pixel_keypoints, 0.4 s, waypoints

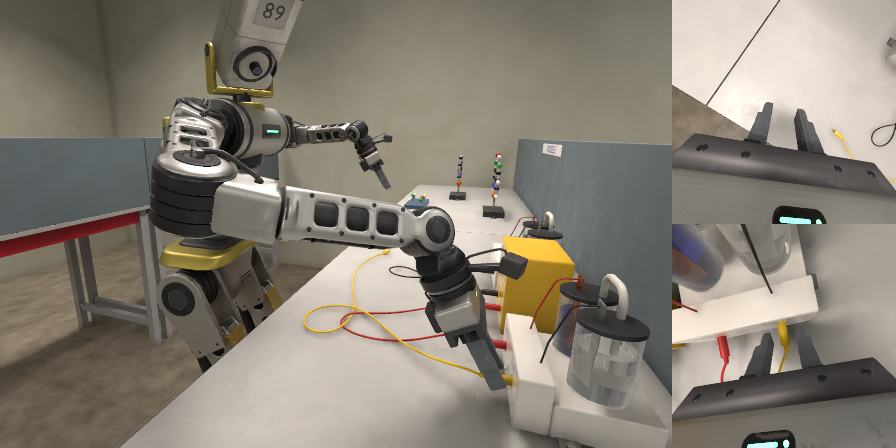R 212 196 486, 46 89 3, -35 21 -91, 32. L 174 -137 1261, 50 84 21, 2 23 -97, 32. Base. Camera 350, 0 -97 -23

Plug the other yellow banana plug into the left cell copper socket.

R574532478618642470613669470 L533422414553470437545467436 B500500500
